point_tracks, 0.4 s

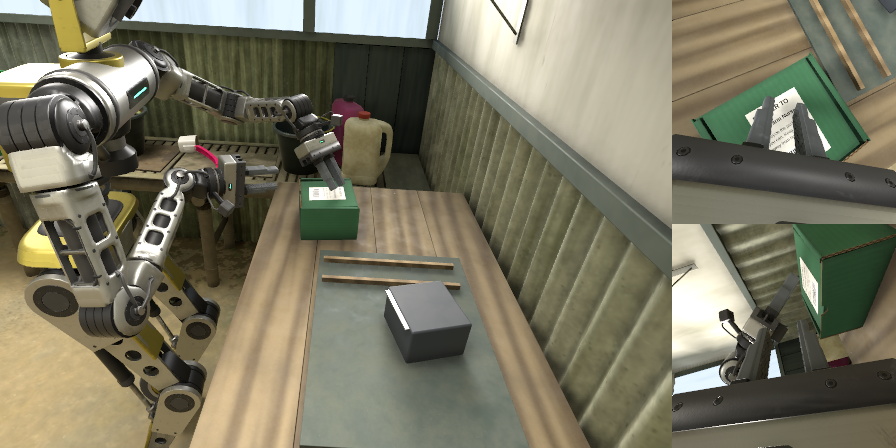R -149 -106 982, 86 -13 49, -16 85 50, 30. L 0 -102 1061, 46 88 7, -62 38 -69, 23. Base. Camera 581, 5 -85 -52
0: (219.7, 181.7, 0.922)
1: (271.8, 167.5, 0.969)
2: (270.0, 187.0, 0.994)
10: (312.8, 139.6, 1.052)
11: (329.8, 185.0, 1.046)
12: (340.3, 179.7, 1.075)
base: (0.000, 0.000, 0.000)

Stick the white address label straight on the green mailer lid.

0: (219.7, 181.7, 0.923)
1: (271.8, 167.5, 0.969)
2: (270.0, 187.0, 0.994)
10: (302.9, 143.5, 1.042)
11: (324.6, 188.0, 1.044)
12: (333.2, 180.9, 1.080)
